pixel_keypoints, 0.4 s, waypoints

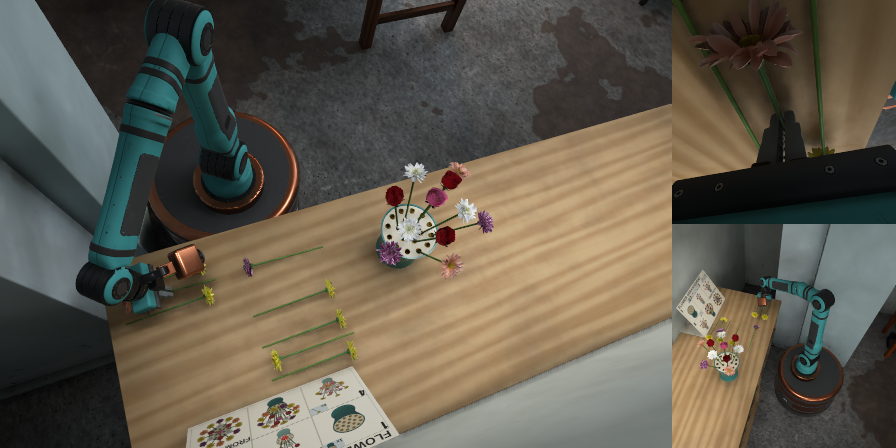R -436 176 1116, 21 25 95, -34 -89 31, 4. Base. Camera 1968, 11 -37 -92

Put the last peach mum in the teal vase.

R312586452346591461345572457 B500500500
